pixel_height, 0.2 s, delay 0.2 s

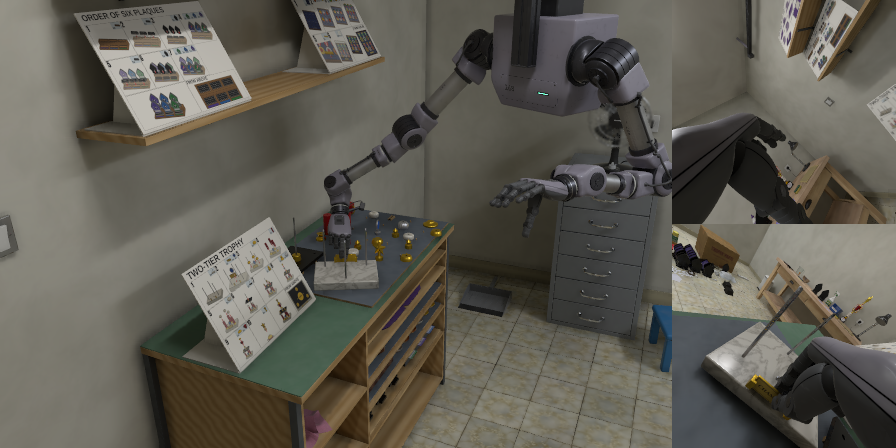R -11 910 1924, -7 99 -11, 5 -11 -99, 0, tips 15 37 125, 21 52 126, 5 52 126, -12 43 55, -28 40 51. L 381 548 1323, -62 65 -43, 66 73 17, 96, tips 15 12 123, 26 -105 124, 5 -106 125, -16 -106 122, -40 -102 103. Base. Camera 975, -2 38 92, 100 4 0

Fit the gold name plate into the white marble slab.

R343254064500500500507t500496499i501508500m500505500r500500501l500500500 L511217427 B500500500
